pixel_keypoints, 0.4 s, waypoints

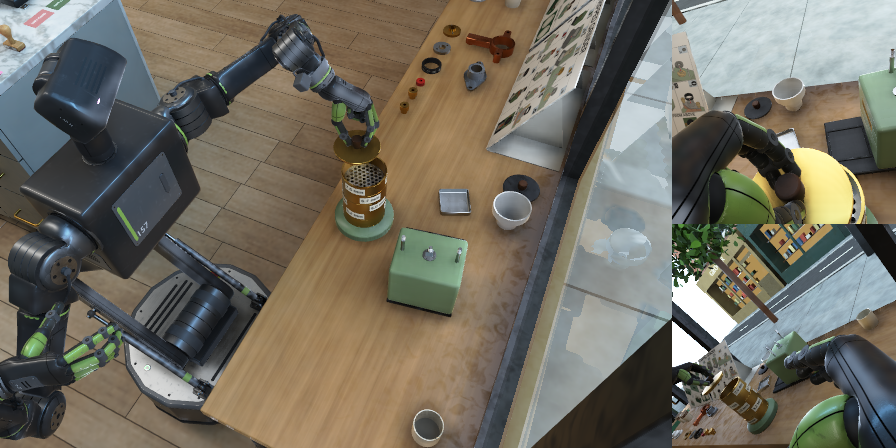R -412 157 883, 41 -68 61, 91 26 -32, 96, tips 15 -12 123, 21 106 124, 4 106 125, -13 107 122, -28 104 102. L 41 -177 1134, 10 80 59, -100 7 7, 15, tips 16 -33 123, 24 -63 125, 6 -62 124, -10 -43 56, -22 -42 51. Base. Camera 1085, -5 -57 -82

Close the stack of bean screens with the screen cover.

R195735499223625499277659500t500500500i500500500r500500500 L518299527517378525527377526t503473489i496517494m500511495r500500500l501501500 B500500500
